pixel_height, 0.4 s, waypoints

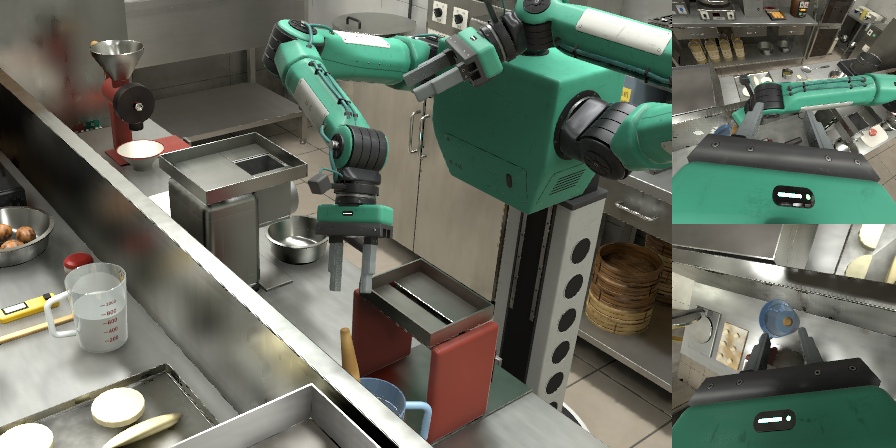R 41 672 1043, -4 84 -54, -88 23 42, 42. L 136 405 1199, -87 48 -13, -15 1 99, 60. Camera 967, 1 48 88, 100 -3 0

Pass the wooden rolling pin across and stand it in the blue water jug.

R350270316500500500500 L416084562
